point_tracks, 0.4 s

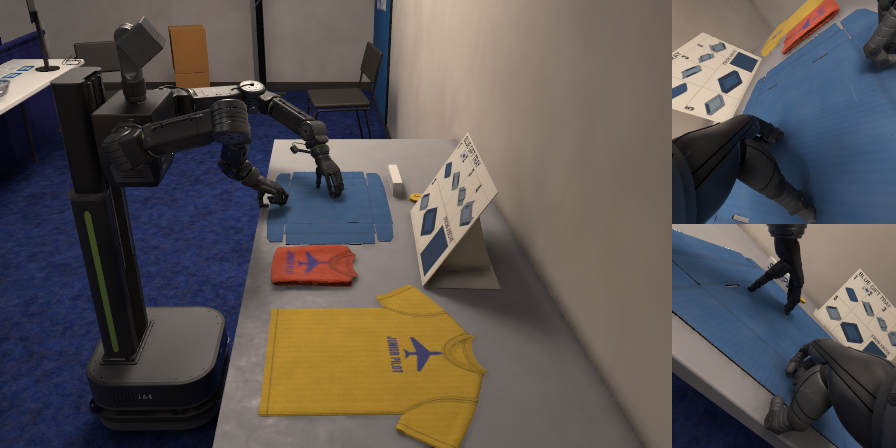R -194 -53 1847, 13 88 46, 99 -13 -3, 20, tips 14 17 90, 14 62 91, 5 37 62, -8 34 56, -18 33 50. L -34 -111 1931, 1 89 45, -53 -38 76, 81, tips 13 11 103, 18 -89 104, 4 -90 105, -11 -90 102, -24 -88 86. Base. Camera 808, 1 -89 -46
0: (266.8, 171.6, 1.791)
1: (267.5, 207.1, 1.847)
2: (279.9, 205.5, 1.846)
3: (0.014, 0.017, 0.090)
4: (0.014, 0.062, 0.091)
5: (0.005, 0.037, 0.062)
6: (-0.008, 0.034, 0.056)
7: (-0.018, 0.033, 0.050)
10: (324.0, 155.3, 1.877)
11: (317.0, 184.5, 1.970)
12: (332.6, 194.7, 1.893)
13: (0.013, 0.011, 0.103)
14: (0.018, -0.089, 0.104)
15: (0.004, -0.090, 0.105)
16: (-0.011, -0.090, 0.102)
17: (-0.024, -0.088, 0.086)
base: (0.000, 0.000, 0.000)

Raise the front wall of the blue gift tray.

0: (268.4, 172.0, 1.792)
1: (269.1, 207.5, 1.848)
2: (281.6, 205.9, 1.847)
3: (0.013, 0.017, 0.090)
5: (0.005, 0.037, 0.063)
7: (-0.018, 0.032, 0.050)
10: (324.5, 157.1, 1.878)
11: (317.0, 185.8, 1.972)
12: (332.5, 196.6, 1.896)
13: (0.013, 0.010, 0.103)
15: (0.003, -0.093, 0.105)
